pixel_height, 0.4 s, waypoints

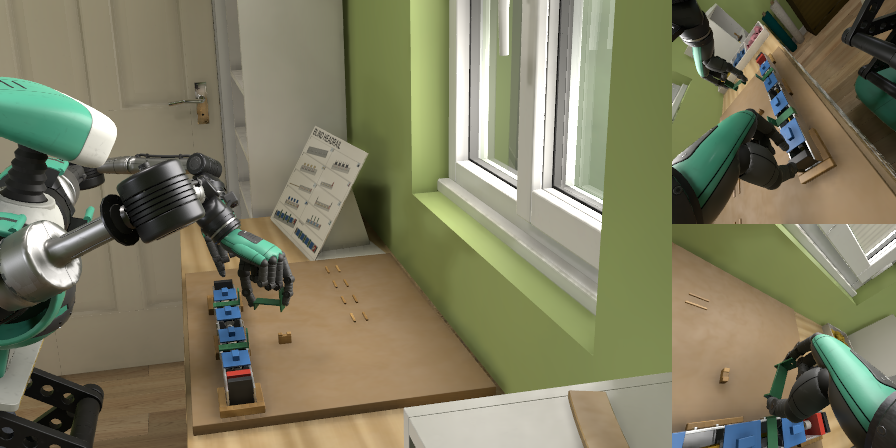R -140 554 1353, 8 99 -10, 96 -10 -26, 32, tips 15 14 124, 15 77 125, 6 45 63, -10 43 56, -22 42 51. L -263 585 1608, 14 99 2, -20 1 98, 9, tips 15 -29 125, 15 -63 126, 7 -43 75, -10 -40 66, -21 -39 60. Base. Camera 686, -1 30 96, 100 4 0

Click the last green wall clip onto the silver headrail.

R231298112505454503485t501521496i502480496m500500500r500499500l501500500 L220267101500500500499t500500500i500500499m500500500r500500500l500500500 B500500500
